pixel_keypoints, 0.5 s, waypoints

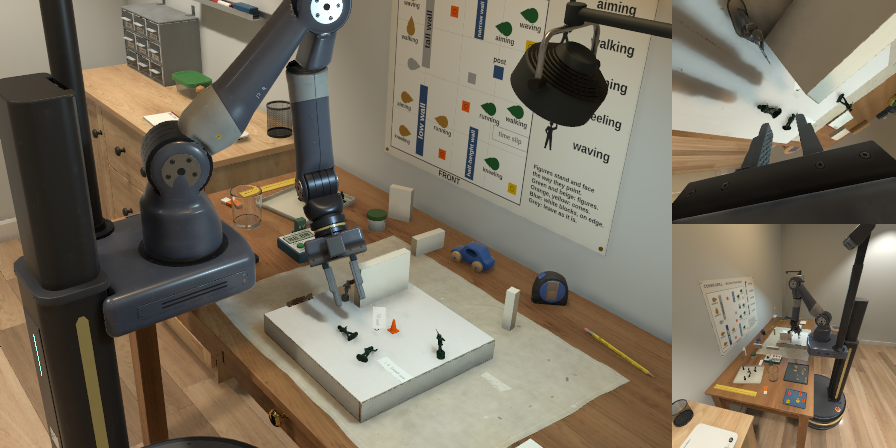R 25 136 1386, 28 96 -10, 96 -27 5, 34. Base. Camera 861, 2 -89 -45

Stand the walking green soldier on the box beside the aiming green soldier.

R478522521485615505509604521 B500500500
